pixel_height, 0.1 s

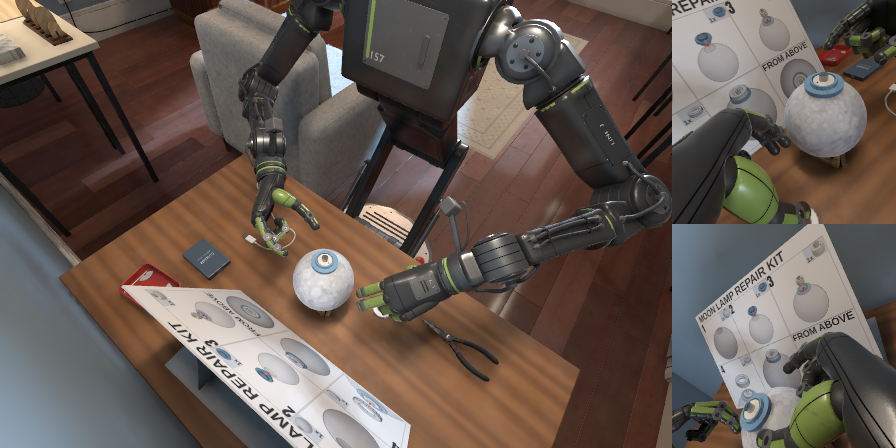R -46 535 363, 72 27 -64, -66 1 -75, 44, tips 15 6 124, 15 87 125, 6 43 74, -10 41 66, -21 40 59. L 110 596 290, -30 90 31, 86 12 49, 60, tips 15 -9 124, 24 -84 125, 6 -84 125, -10 -40 66, -21 -39 60. Base. Camera 699, 4 80 60, 100 -5 0

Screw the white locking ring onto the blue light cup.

R297237164500500500501t500500500i500500500m500500499r500500499l500500500 L381292091487509490501t500500500i500500500m500500500r500500500l500500500 B500500500
